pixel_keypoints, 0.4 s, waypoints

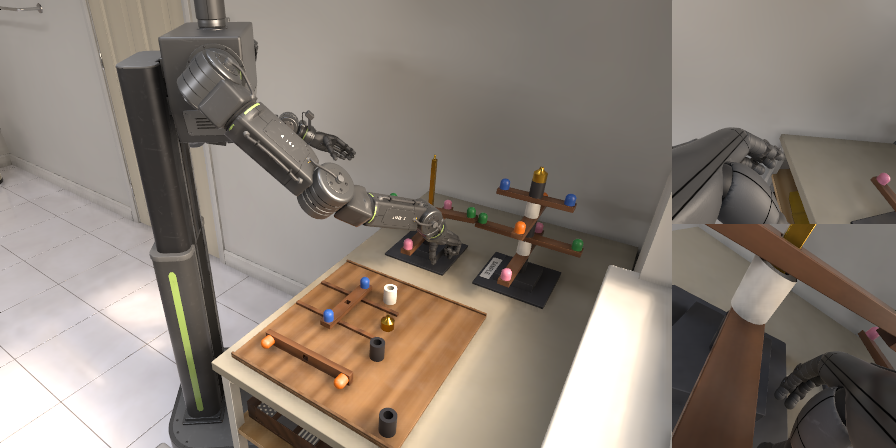R 288 91 1292, 1 83 56, 84 -31 45, 39, tips 12 14 104, 20 65 105, 5 65 105, -9 34 55, -18 33 50. L 25 -218 1500, 65 72 -25, -58 26 -77, 81, tips 13 10 103, 18 -89 104, 3 -90 105, -11 -90 102, -24 -88 86. Base. Camera 742, -1 -87 -49

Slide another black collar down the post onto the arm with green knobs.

R608495506596553507610544503t500500500i500500500m500500500r500500500l500500500 L483359500498400500516393500
